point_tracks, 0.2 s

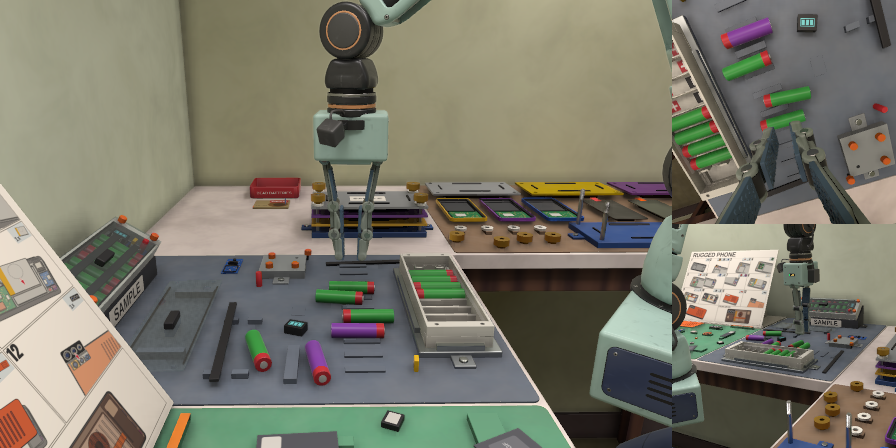R 21 28 739, 0 95 30, -100 -2 7, 18. Base. Camera 1146, 0 -95 -30
0: (350.3, 158.2, 0.703)
1: (363.4, 243.0, 0.738)
2: (336.3, 242.4, 0.740)
base: (0.000, 0.000, 0.000)

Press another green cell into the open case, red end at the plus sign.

0: (350.3, 158.1, 0.703)
1: (377.6, 243.3, 0.736)
2: (322.2, 242.1, 0.742)
